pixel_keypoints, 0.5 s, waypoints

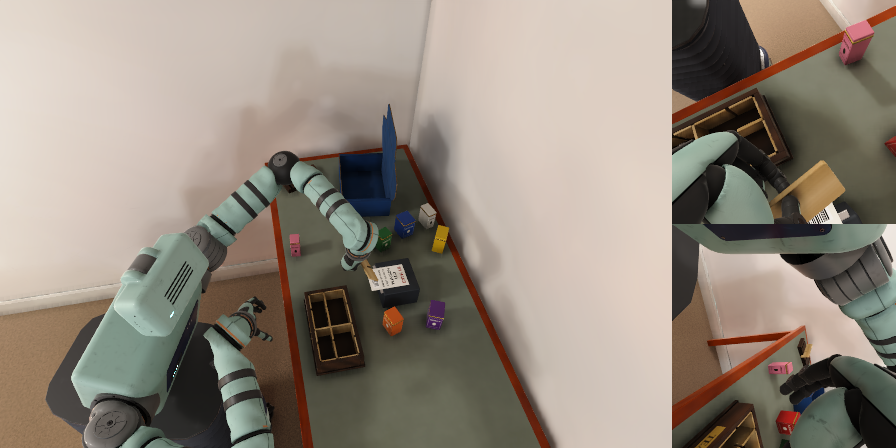R -173 239 1083, 48 43 76, -35 -70 62, 70, tips 13 -1 105, 18 81 106, 3 81 105. L 72 106 1275, 50 15 85, 71 -64 -30, 0, tips 16 -31 90, 16 -44 92, 6 -38 53. Base. Camera 1956, 0 -66 -75

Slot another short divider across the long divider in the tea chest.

R395625500432668502423625498t500500500i500500500m500500500 L493554501521569488513570496t502492496i501507496m500500499 B500500500
